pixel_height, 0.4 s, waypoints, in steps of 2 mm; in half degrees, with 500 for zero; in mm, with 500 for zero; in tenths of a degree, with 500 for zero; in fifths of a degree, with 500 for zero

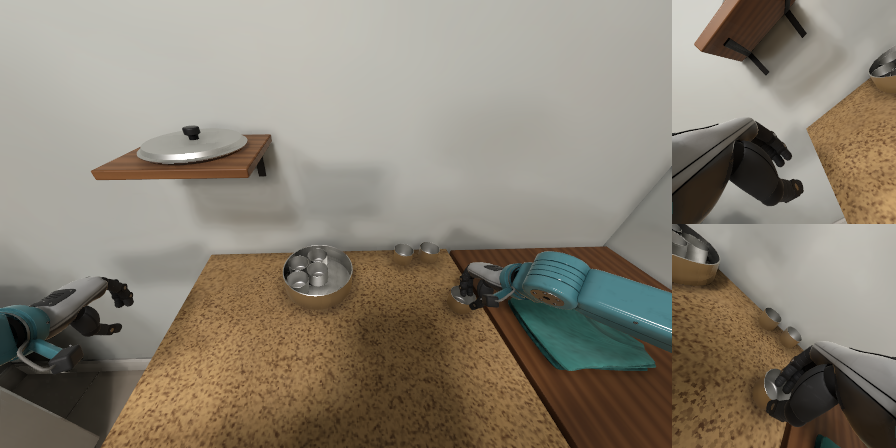R 325 477 361, 0 100 3, -3 -3 100, 21, tips 15 29 124, 21 64 125, 4 65 126. L -406 393 262, -5 95 30, 17 30 -94, 31, tips 15 -24 124, 21 -70 126, 4 -70 125. Base. Head -3 35. Camera 1325, 0 58 82, 100 0 0

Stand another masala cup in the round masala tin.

R467304411501500500501t500499500i500501500m500500500 L118313466500500500499i500501500m500501500 E500500
